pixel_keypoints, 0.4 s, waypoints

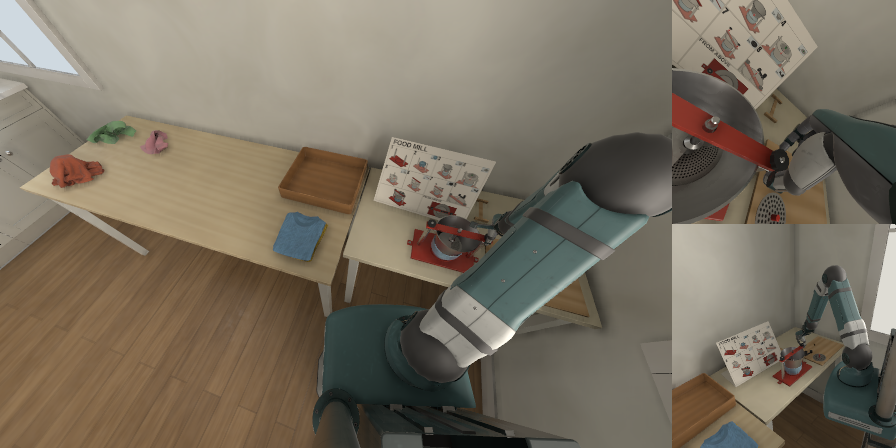R 548 46 800, 13 62 77, 57 -68 45, 24, tips 16 20 124, 15 73 125, 7 44 75. Base. Head 2 56. Camera 863, 0 -55 -83

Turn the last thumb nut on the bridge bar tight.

R651487517652527495650508507t500500500i500500500m500500500 B500500500 E500500
